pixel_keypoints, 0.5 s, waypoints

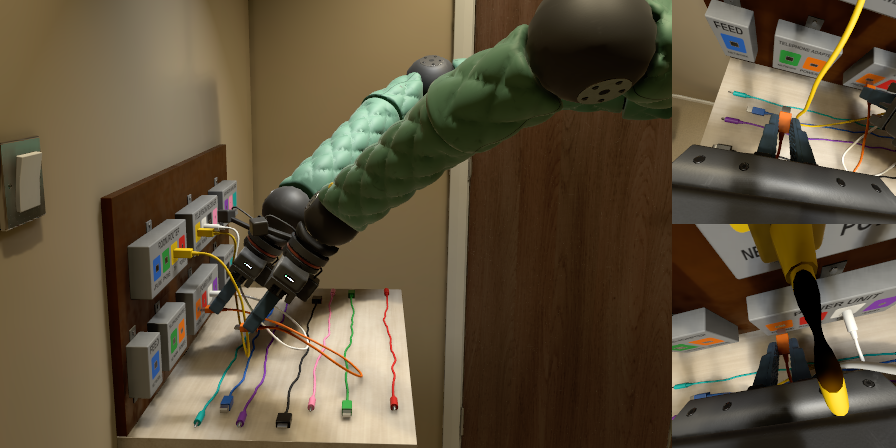R -207 141 1305, -60 78 20, 5 -20 98, 16. L -128 151 1149, -60 78 20, 6 -20 98, 16. Base. Camera 1300, 0 -98 -20

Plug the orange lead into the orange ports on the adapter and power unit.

R413538500373619507375613495 L462555501418639493416645507 B500500500
